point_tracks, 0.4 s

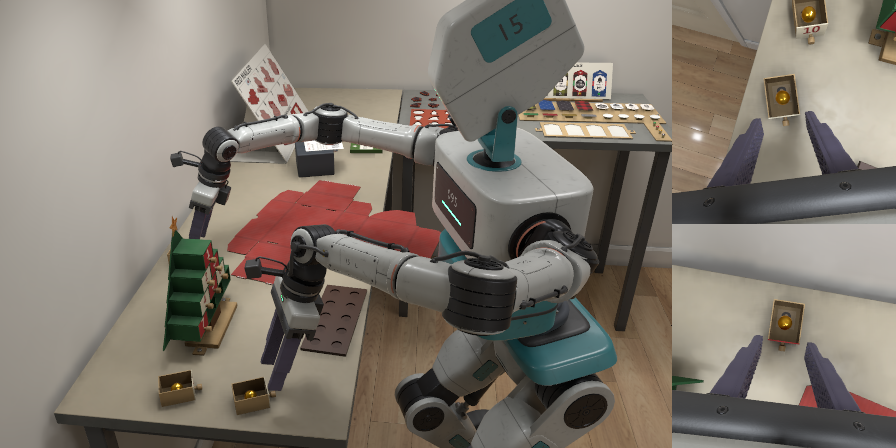R -329 35 1514, -31 80 52, 12 -51 85, 56. L -111 256 1122, -30 87 40, -28 -48 83, 56. Base. Camera 1649, -3 -86 -50
0: (206.4, 196.1, 1.452)
1: (190.8, 246.3, 1.481)
2: (200.7, 229.5, 1.546)
10: (290.0, 313.9, 1.074)
11: (267.3, 355.1, 1.153)
12: (275.7, 384.2, 1.090)
base: (0.000, 0.000, 0.000)

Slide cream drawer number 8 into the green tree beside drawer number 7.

0: (206.3, 196.1, 1.451)
1: (190.8, 246.4, 1.481)
2: (200.6, 229.5, 1.546)
10: (284.9, 327.4, 1.085)
11: (262.9, 367.2, 1.165)
12: (270.6, 396.7, 1.102)
